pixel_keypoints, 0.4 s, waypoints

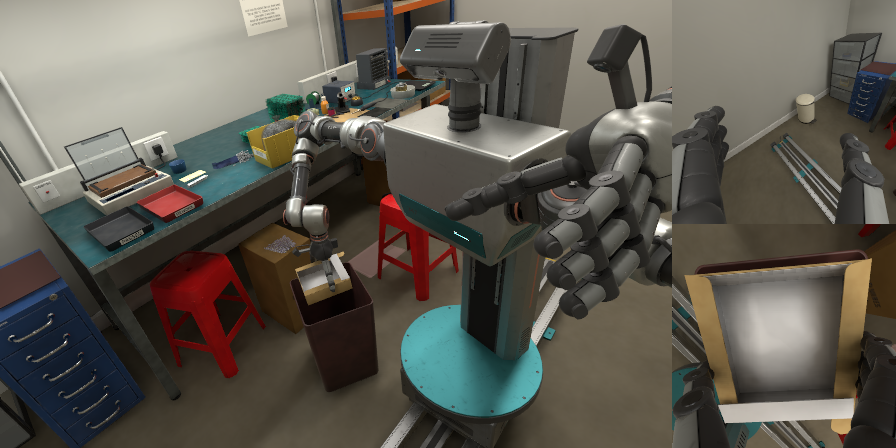R -37 175 1330, 11 85 51, -30 -46 83, 126, tips 0 -85 139, 23 84 140, 0 84 140, -23 84 140. L 131 5 294, -86 52 4, -13 -28 95, 126, tips 0 76 145, 23 -74 147, 0 -74 147, -23 -74 147. Base. Camera 1318, -15 -84 -53

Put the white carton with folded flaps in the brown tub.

R484532502t500526510i500489505m500487506r500486506 L801396507 B500500500
